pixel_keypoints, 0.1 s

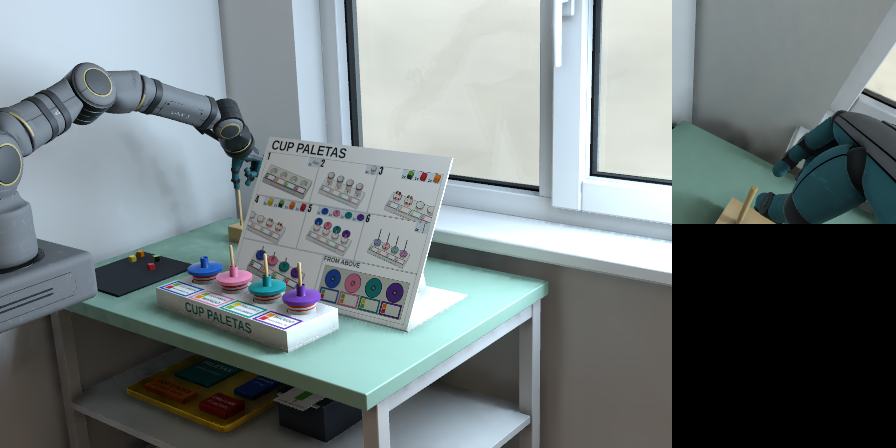R -201 -89 2082, -25 81 54, 68 -25 69, 9, tips 13 24 104, 13 55 105, 6 36 62. Base. Camera 640, -6 -96 -29

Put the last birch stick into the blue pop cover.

R416383506t500500500i500500500m500500499 B500500500
